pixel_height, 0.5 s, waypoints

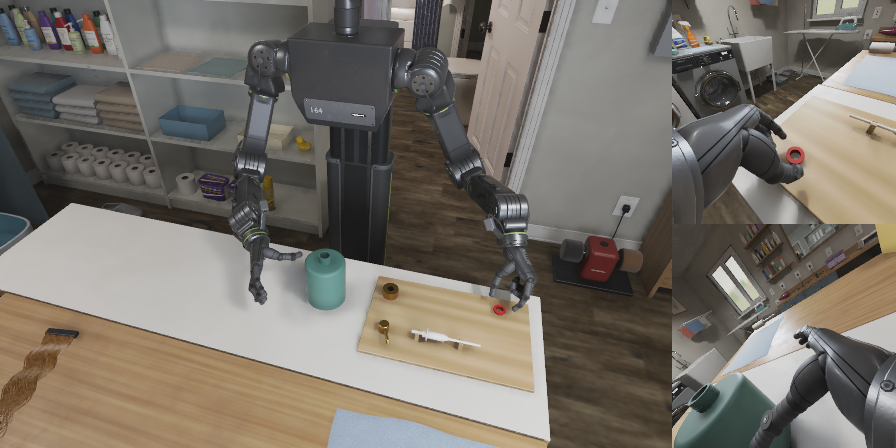R -116 672 671, 86 25 -45, -46 0 -89, 81, tips 12 -31 89, 18 110 89, 3 110 91, -11 111 88, -26 105 71. L 356 717 639, -45 80 -39, -66 0 75, 27, tips 13 -12 105, 13 -66 105, 5 -37 62, -8 -34 56, -18 -32 50. Base. Camera 755, -1 62 79, 100 1 0

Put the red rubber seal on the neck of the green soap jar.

R319269078500493500500t500510508i500490508m500490508r500492506l502493508 L500306019500500500501t500500500i500500500m500500500r500500499l500500500
